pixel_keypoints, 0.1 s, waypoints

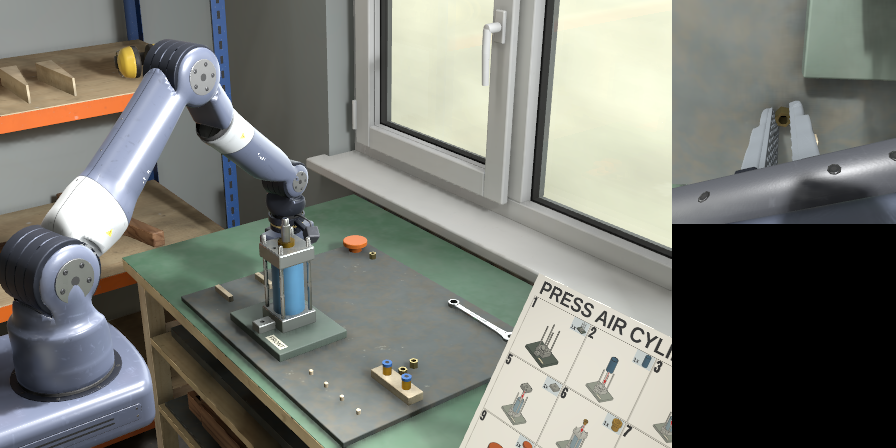R -92 117 1726, 1 91 41, -60 33 -73, 12. Base. Camera 826, -2 -92 -40

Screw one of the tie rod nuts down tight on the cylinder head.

R451481493455562491449568496 B501500501
